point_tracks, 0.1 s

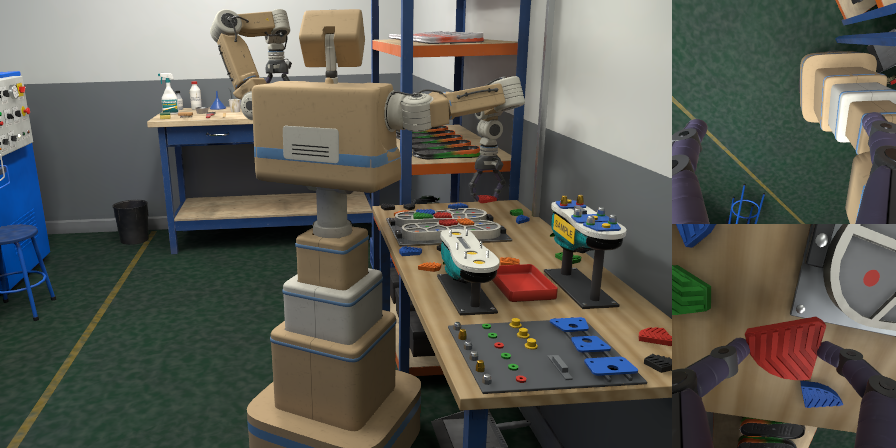R 522 -97 2219, 2 95 30, -97 9 -22, 55, tips 0 -36 146, 0 35 146. L -214 -459 2375, 2 96 30, 88 12 -46, 126, tips 0 75 146, 0 -74 147. Base. Camera 649, -2 -95 -30
0: (487.3, 161.2, 2.183)
1: (495.5, 194.2, 2.228)
2: (475.5, 196.0, 2.211)
3: (0.000, -0.036, 0.146)
4: (0.000, 0.035, 0.146)
10: (275.8, 66.1, 2.340)
11: (294.2, 99.9, 2.341)
12: (261.2, 98.7, 2.409)
13: (0.000, 0.075, 0.146)
14: (0.000, -0.074, 0.147)
base: (0.000, 0.000, 0.000)

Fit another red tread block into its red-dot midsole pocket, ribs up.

0: (486.9, 161.0, 2.183)
1: (493.1, 194.2, 2.226)
2: (477.1, 195.6, 2.213)
3: (0.000, -0.027, 0.144)
4: (0.000, 0.021, 0.144)
10: (275.4, 66.2, 2.340)
11: (293.8, 100.0, 2.342)
12: (260.8, 98.7, 2.409)
base: (0.003, 0.022, -0.076)
